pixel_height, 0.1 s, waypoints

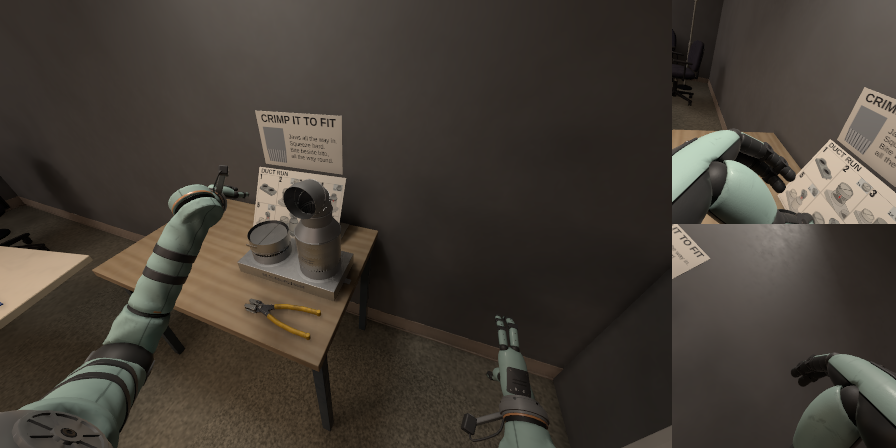R 317 524 275, 25 57 78, 18 -82 55, 81, tips 13 -21 98, 17 100 98, 3 100 99. L -267 313 586, 47 44 76, 86 -4 -51, 30, tips 12 -17 104, 18 -60 105, 3 -60 105. Base. Head 23 31. Camera 712, -2 58 81, 100 3 0

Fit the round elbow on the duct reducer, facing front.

R494345188t500500500i500500500m500500500 L220188405500510500501t500500500i500500500m500500500 B500499500 E499501
